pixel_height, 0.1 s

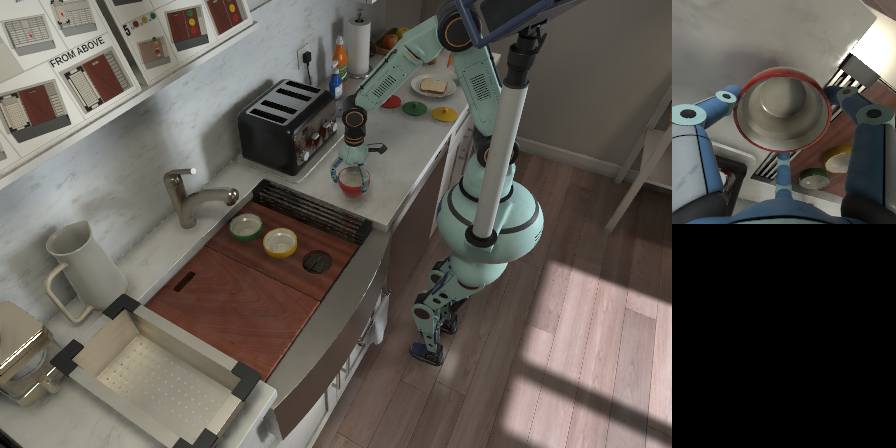R 47 950 1096, 1 100 1, -49 1 -87, 97, tips 0 -58 147, 49 28 147, -48 27 147. Base. Camera 1299, -1 73 69, 100 1 0

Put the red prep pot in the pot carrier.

R345189346499500500485t500527497i463479492m536480491
